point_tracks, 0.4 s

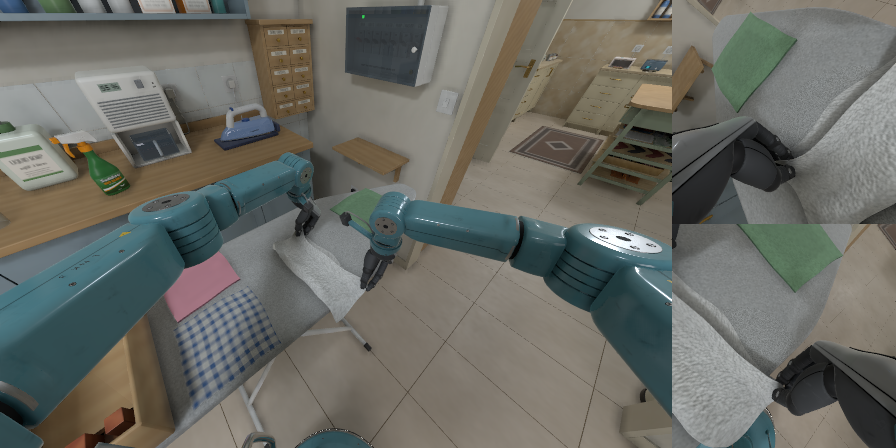R 72 151 559, -39 89 24, 55 2 84, 0, tips 16 44 122, 22 54 125, 4 52 124. L -112 28 692, -44 81 40, -58 8 -81, 0, tips 14 -44 123, 22 -54 125, 4 -51 123. Base. Head 6 43. Camera 1397, 0 -73 -68
0: (385.4, 241.6, 0.531)
1: (362.1, 284.2, 0.551)
2: (365.6, 282.5, 0.568)
3: (0.016, 0.044, 0.122)
4: (0.022, 0.054, 0.125)
5: (0.004, 0.052, 0.124)
10: (314.3, 199.2, 0.644)
11: (296.2, 232.5, 0.684)
12: (300.9, 231.8, 0.700)
13: (0.014, -0.044, 0.123)
14: (0.022, -0.054, 0.125)
15: (0.004, -0.051, 0.123)
base: (0.000, 0.000, 0.000)
head: (0.101, 0.752)

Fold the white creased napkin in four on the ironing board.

0: (385.9, 240.3, 0.529)
1: (361.4, 283.5, 0.545)
2: (367.0, 280.9, 0.572)
3: (0.015, 0.032, 0.125)
4: (0.021, 0.061, 0.125)
5: (0.004, 0.061, 0.125)
10: (314.6, 198.1, 0.643)
11: (295.1, 231.7, 0.677)
12: (302.5, 230.5, 0.704)
13: (0.015, -0.032, 0.125)
14: (0.021, -0.061, 0.125)
15: (0.004, -0.061, 0.125)
